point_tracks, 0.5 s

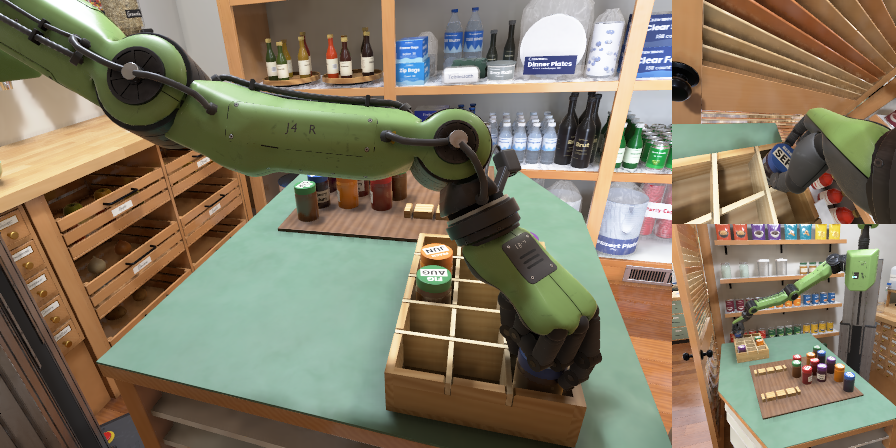R 200 132 405, 15 86 48, 51 35 -79, 24, tips 15 21 124, 15 74 125, 7 45 63, -10 43 56. Base. Camera 1293, -8 -88 -46
0: (552.1, 257.0, 0.347)
1: (520.7, 345.6, 0.422)
2: (560.9, 372.5, 0.388)
3: (0.015, 0.021, 0.124)
4: (0.015, 0.074, 0.125)
5: (0.007, 0.045, 0.063)
6: (-0.010, 0.043, 0.056)
base: (0.000, 0.000, 0.000)

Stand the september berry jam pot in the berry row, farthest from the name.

0: (553.8, 249.0, 0.344)
1: (517.5, 336.5, 0.423)
2: (568.0, 370.6, 0.380)
3: (0.015, 0.012, 0.124)
4: (0.015, 0.080, 0.125)
5: (0.007, 0.043, 0.069)
6: (-0.010, 0.040, 0.061)
